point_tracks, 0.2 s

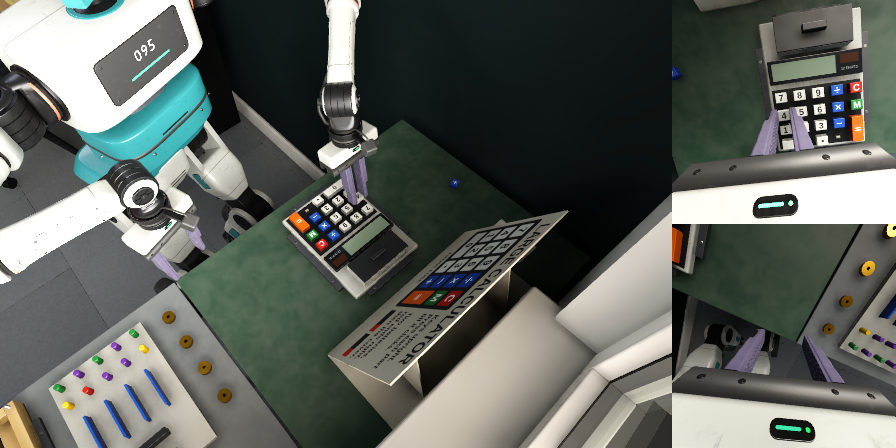R -311 72 927, 4 52 85, -52 74 -43, 70. L 50 -68 1037, 16 64 75, -75 58 -33, 21. Base. Camera 905, -3 -52 -85
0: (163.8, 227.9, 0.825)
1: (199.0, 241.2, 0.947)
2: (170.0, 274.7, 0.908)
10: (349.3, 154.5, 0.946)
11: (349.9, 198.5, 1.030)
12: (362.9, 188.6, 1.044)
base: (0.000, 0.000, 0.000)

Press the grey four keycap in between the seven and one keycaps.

0: (163.9, 228.1, 0.825)
1: (199.1, 241.4, 0.947)
2: (170.1, 274.8, 0.908)
10: (349.4, 157.4, 0.955)
11: (353.3, 198.3, 1.042)
12: (359.6, 193.6, 1.048)
